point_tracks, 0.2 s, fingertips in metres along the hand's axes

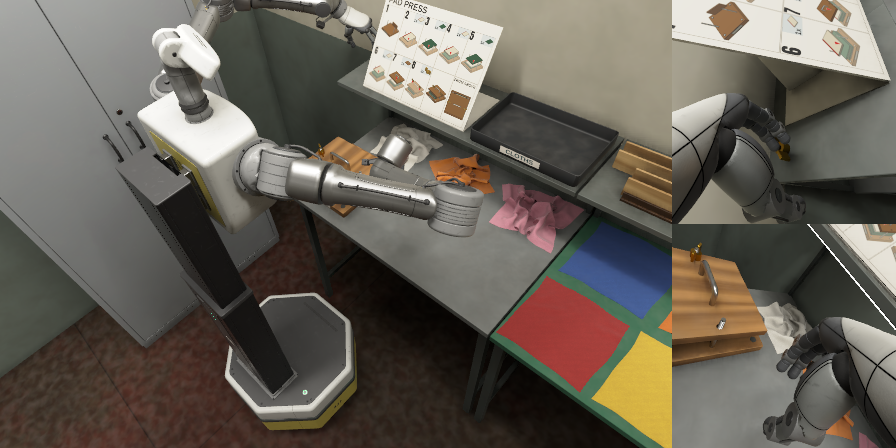R 184 -153 1491, 13 64 76, 10 -77 63, 54, tips 13 15 134, 25 86 136, 6 86 135, -11 87 131. L 98 -645 1675, 22 39 90, -94 -15 29, 63, tips 12 -13 134, 25 -92 136, 7 -92 135, -11 -43 71. Base. Camera 2050, -14 -64 -76
0: (390.7, 147.1, 1.400)
1: (392.0, 183.8, 1.468)
2: (392.6, 167.5, 1.514)
3 thumb: (0.013, 0.015, 0.134)
4 index: (0.025, 0.086, 0.136)
5 middle: (0.006, 0.086, 0.135)
6 ring: (-0.011, 0.087, 0.131)
10: (356.2, 18.3, 1.568)
11: (351.0, 43.9, 1.687)
12: (373.2, 44.8, 1.663)
13 thumb: (0.012, -0.013, 0.134)
14 index: (0.025, -0.092, 0.136)
15 middle: (0.007, -0.092, 0.135)
16 ring: (-0.011, -0.043, 0.071)
base: (0.000, 0.000, 0.000)

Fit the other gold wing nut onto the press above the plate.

0: (390.7, 147.2, 1.400)
1: (392.0, 183.9, 1.468)
2: (392.6, 167.5, 1.515)
3 thumb: (0.013, 0.016, 0.134)
10: (364.2, 15.3, 1.581)
11: (358.3, 40.1, 1.703)
12: (382.0, 41.7, 1.674)
13 thumb: (0.012, -0.007, 0.134)
14 index: (0.025, -0.094, 0.136)
15 middle: (0.007, -0.095, 0.135)
16 ring: (-0.011, -0.043, 0.072)
